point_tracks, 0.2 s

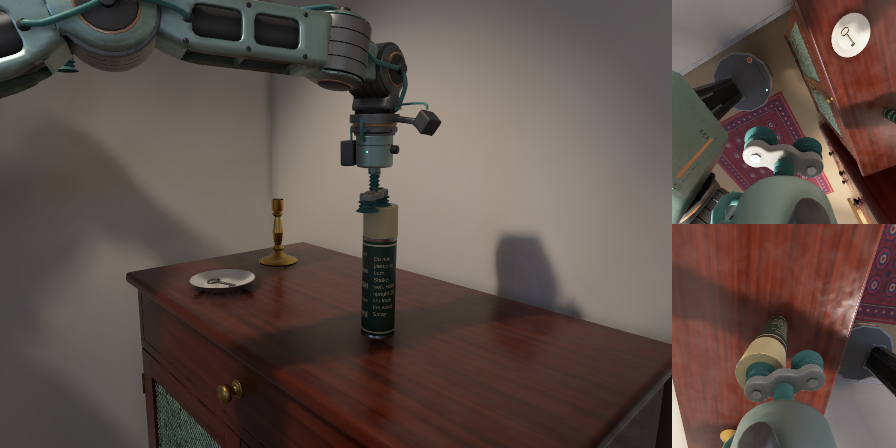R 56 -23 689, 1 98 21, -46 19 -87, 0. L -413 -220 685, 2 99 15, 100 -2 -2, 40. Camera 303, 1 -98 -18
0: (373.6, 122.8, 0.664)
1: (376.0, 206.2, 0.698)
2: (370.6, 208.5, 0.681)
10: (38.8, -18.3, 0.667)
11: (69.3, 69.8, 0.684)
12: (28.0, 70.9, 0.685)

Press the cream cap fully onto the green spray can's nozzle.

0: (374.5, 134.4, 0.671)
1: (375.0, 217.2, 0.701)
2: (369.6, 219.2, 0.683)
10: (41.3, -17.5, 0.668)
11: (71.5, 70.5, 0.685)
12: (30.3, 71.5, 0.686)
